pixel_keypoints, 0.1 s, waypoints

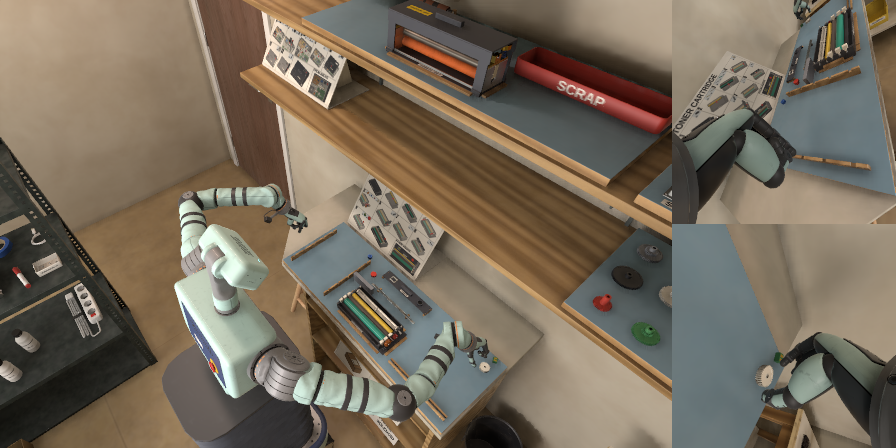R 475 448 1399, 26 89 38, 81 -42 42, 26, tips 13 13 105, 13 66 106, 5 37 62. L -145 26 1689, 4 67 74, -99 -6 10, 0, tips 18 -37 68, 15 -39 104, 5 -36 63. Base. Camera 1418, -3 -67 -74

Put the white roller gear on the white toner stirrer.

R638662508642713501652698503t500500500m501500499 L460477500461508500465509500t501500501i499498501m500500500 B500500500
